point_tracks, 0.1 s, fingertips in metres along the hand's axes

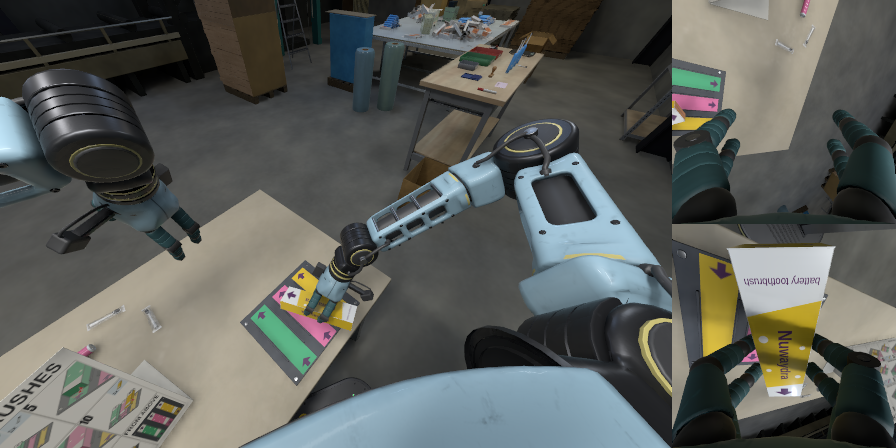R -43 203 564, -39 73 55, -29 48 -83, 46, tips 19 -31 131, 19 31 131, -19 31 131, -19 -31 131. L -302 5 374, -43 39 82, -81 -56 -16, 101, tips 19 59 131, 19 -58 131, -19 -59 131, -19 59 131. Base. Head -20 50. Camera 1566, 0 -64 -77
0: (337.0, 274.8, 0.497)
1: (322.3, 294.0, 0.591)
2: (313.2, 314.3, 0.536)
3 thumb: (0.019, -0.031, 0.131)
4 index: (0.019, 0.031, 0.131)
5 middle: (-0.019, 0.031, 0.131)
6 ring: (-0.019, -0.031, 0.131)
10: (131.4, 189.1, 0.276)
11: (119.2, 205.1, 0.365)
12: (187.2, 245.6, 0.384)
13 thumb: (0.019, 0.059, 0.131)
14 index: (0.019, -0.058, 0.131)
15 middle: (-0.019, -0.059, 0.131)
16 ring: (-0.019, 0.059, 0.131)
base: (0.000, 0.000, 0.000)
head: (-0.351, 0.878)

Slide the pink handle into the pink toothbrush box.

0: (337.0, 290.8, 0.514)
1: (321.5, 304.9, 0.608)
2: (310.3, 318.3, 0.569)
3 thumb: (0.019, -0.022, 0.129)
4 index: (0.020, 0.017, 0.128)
5 middle: (-0.018, 0.018, 0.129)
6 ring: (-0.019, -0.017, 0.128)
10: (96.8, 185.9, 0.272)
11: (96.3, 233.1, 0.354)
12: (180.0, 244.6, 0.375)
13 thumb: (0.018, 0.059, 0.131)
head: (-0.349, 0.877)
